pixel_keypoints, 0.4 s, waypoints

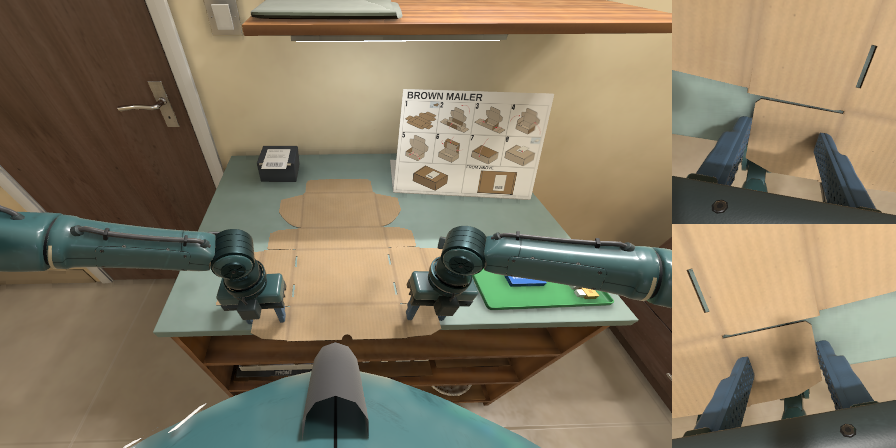R 189 188 588, -6 70 71, 100 3 6, 56. L -146 192 581, 6 70 71, 100 -6 -3, 56. Base. Head 0 45. Camera 563, 0 -71 -71

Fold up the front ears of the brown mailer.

R597585465560633470594634470 L402589468437636472403638472 B500500500 E499500
